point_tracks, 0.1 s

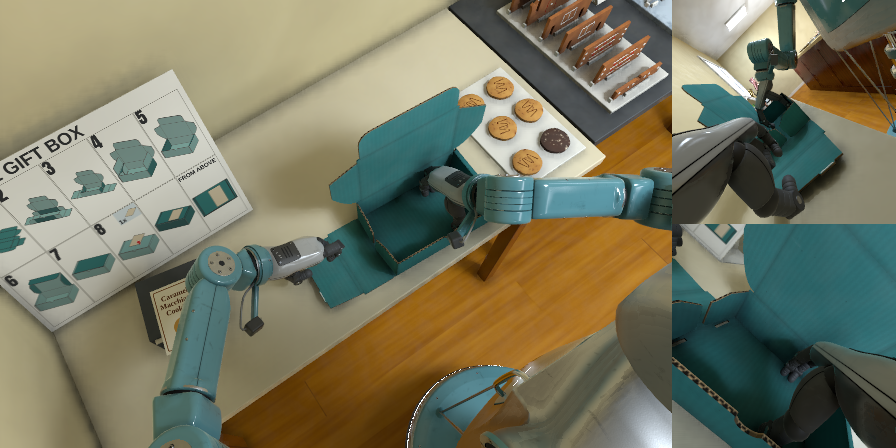R 195 -32 972, 5 41 91, -50 -78 37, 70, tips 13 3 124, 21 88 125, 4 88 125. L -28 76 923, 31 26 92, -81 58 11, 19, tips 16 -25 105, 17 -73 107, 6 -44 74. Base. Camera 900, -6 -41 -91
0: (449.1, 174.5, 0.862)
1: (453.7, 224.8, 0.955)
2: (425.8, 187.8, 0.988)
3: (0.013, 0.003, 0.124)
4: (0.021, 0.088, 0.125)
5: (0.004, 0.088, 0.125)
10: (293.8, 252.0, 0.813)
11: (310.6, 272.0, 0.925)
12: (328.2, 259.6, 0.921)
13: (0.016, -0.025, 0.105)
14: (0.017, -0.073, 0.107)
15: (0.006, -0.044, 0.074)
base: (0.000, 0.000, 0.000)

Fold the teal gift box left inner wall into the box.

0: (448.4, 179.9, 0.877)
1: (453.5, 228.8, 0.969)
2: (426.6, 193.3, 1.003)
3: (0.015, 0.007, 0.124)
4: (0.021, 0.088, 0.126)
5: (0.005, 0.089, 0.126)
10: (299.7, 254.4, 0.837)
11: (306.0, 278.9, 0.947)
12: (325.2, 266.8, 0.949)
13: (0.016, -0.022, 0.106)
15: (0.006, -0.043, 0.074)
